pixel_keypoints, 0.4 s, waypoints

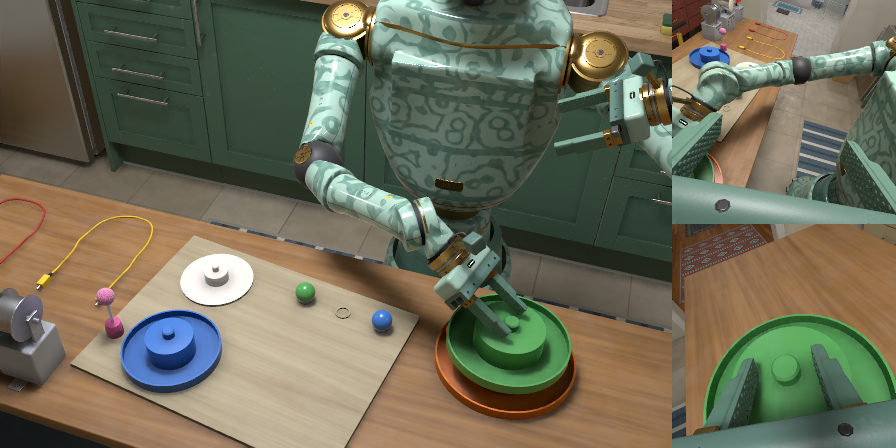R 276 148 1261, 70 71 -2, -57 54 -62, 50. L 357 -153 1241, -87 19 46, 25 -64 72, 110. Camera 1043, -1 -76 -65

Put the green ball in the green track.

R587521504650581504627623502 L806323500
